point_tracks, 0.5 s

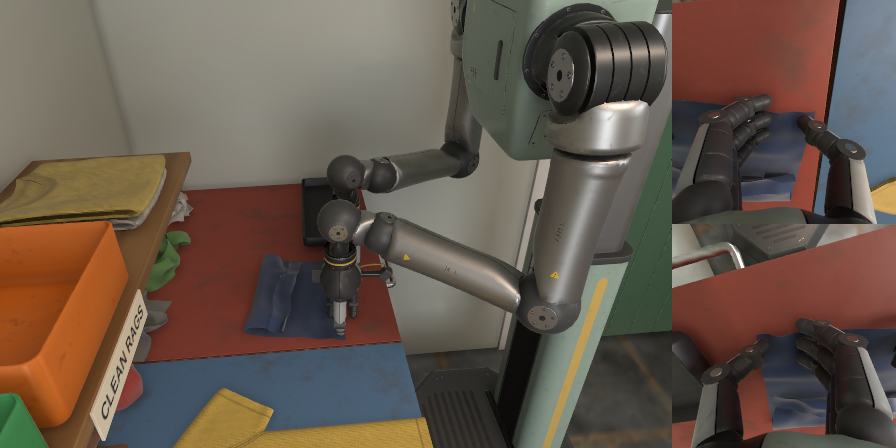R 23 96 1127, 2 85 53, -7 53 -85, 29, tips 0 -25 145, 23 22 147, 0 22 146, -23 22 147. L 11 190 983, 2 83 56, -5 56 -83, 29, tips 0 24 145, 23 -23 146, 0 -22 147, -23 -22 147. Base. Camera 1511, -3 -84 -54
0: (344.9, 220.4, 1.064)
1: (345.8, 259.0, 1.148)
2: (344.7, 272.0, 1.106)
3: (0.000, -0.025, 0.145)
4: (0.023, 0.022, 0.147)
5: (0.000, 0.022, 0.146)
6: (-0.023, 0.022, 0.147)
10: (339.5, 271.7, 0.917)
11: (339.8, 327.7, 0.963)
12: (340.9, 310.0, 1.004)
13: (0.000, 0.024, 0.145)
14: (0.023, -0.023, 0.146)
15: (0.000, -0.022, 0.147)
16: (-0.023, -0.022, 0.147)
base: (0.000, 0.000, 0.000)

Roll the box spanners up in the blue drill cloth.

0: (344.7, 222.5, 1.062)
1: (345.5, 265.0, 1.133)
2: (345.0, 270.3, 1.116)
3: (0.000, -0.005, 0.139)
4: (0.023, 0.009, 0.144)
5: (0.000, 0.009, 0.144)
6: (-0.023, 0.009, 0.144)
10: (339.5, 272.3, 0.922)
11: (340.5, 322.1, 0.981)
12: (340.9, 314.9, 0.997)
13: (0.000, 0.005, 0.138)
14: (0.023, -0.011, 0.144)
15: (0.000, -0.010, 0.144)
16: (-0.023, -0.010, 0.144)
